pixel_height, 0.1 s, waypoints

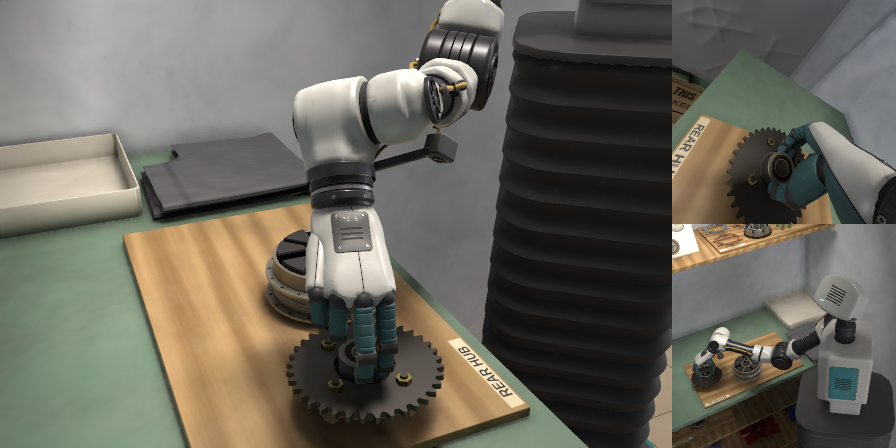R 29 398 540, 0 100 1, 13 1 -99, 41, tips 15 18 124, 24 74 125, 6 75 125, -10 41 58, -21 40 52. Base. Camera 471, 0 44 90, 100 0 0

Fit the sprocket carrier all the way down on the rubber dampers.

R364324096500499500485t503533491i498483496m500483495r500500500l500500500 B500500501
